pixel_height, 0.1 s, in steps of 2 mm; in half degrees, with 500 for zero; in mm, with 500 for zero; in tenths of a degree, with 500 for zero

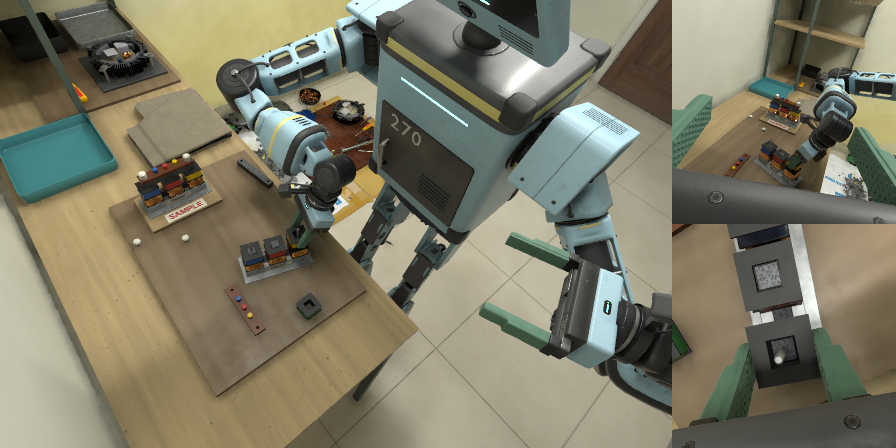R -15 785 528, -34 93 -15, -39 0 92, 45. L 252 404 228, -86 7 51, 51 1 86, 110. Base. Camera 1709, 8 81 58, 100 -10 0

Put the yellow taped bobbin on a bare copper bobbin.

R297235460500500500489 B500500500
